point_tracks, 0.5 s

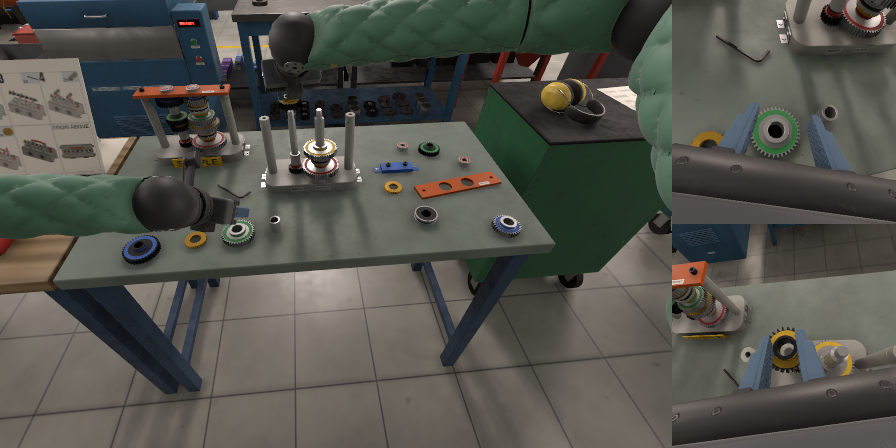R -108 -300 744, -19 0 98, 96 -19 19, 26. L -230 -31 710, 17 0 98, 97 18 -17, 55. Base. Head -6 45. Camera 576, 0 -70 -72
0: (291.0, 67.5, 0.626)
1: (277.8, 93.3, 0.739)
2: (297.8, 91.1, 0.748)
10: (197.3, 206.0, 0.592)
11: (245.7, 211.8, 0.703)
12: (214.1, 205.9, 0.716)
base: (0.000, 0.000, 0.000)
head: (-0.097, 0.793)

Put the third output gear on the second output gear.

0: (292.0, 72.4, 0.633)
1: (284.3, 96.6, 0.748)
2: (292.9, 95.6, 0.752)
10: (199.6, 210.5, 0.600)
11: (247.0, 215.4, 0.712)
12: (215.8, 209.6, 0.725)
